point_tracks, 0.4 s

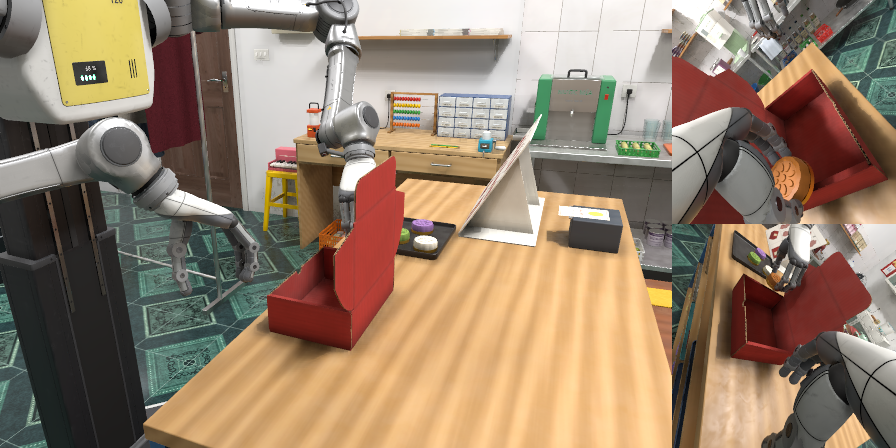R -184 81 777, 10 97 20, 86 -19 48, 71, tips 11 7 134, 25 95 136, 6 94 135, -11 95 131. L 47 17 1062, 19 93 32, 20 -36 91, 50, tips 13 -18 134, 25 -83 135, 6 -85 135, -12 -79 131. Base. Camera 1366, -1 -94 -35
0: (200.8, 198.6, 0.753)
1: (182.6, 284.5, 0.756)
2: (241.7, 270.0, 0.799)
3: (0.011, 0.007, 0.134)
4: (0.025, 0.095, 0.136)
5: (0.006, 0.094, 0.135)
6: (-0.011, 0.095, 0.131)
10: (347.3, 175.5, 1.023)
11: (360.7, 225.3, 1.094)
12: (355.1, 238.0, 1.030)
13: (0.013, -0.018, 0.134)
14: (0.025, -0.083, 0.135)
15: (0.006, -0.085, 0.135)
16: (-0.012, -0.079, 0.131)
base: (0.000, 0.000, 0.000)

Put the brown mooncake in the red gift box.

0: (200.7, 198.6, 0.753)
1: (182.6, 284.5, 0.755)
2: (241.7, 270.0, 0.799)
3: (0.011, 0.008, 0.134)
10: (337.4, 186.3, 0.956)
11: (352.9, 240.6, 1.017)
12: (344.8, 251.7, 0.968)
13: (0.012, -0.031, 0.132)
14: (0.024, -0.075, 0.134)
15: (0.006, -0.079, 0.134)
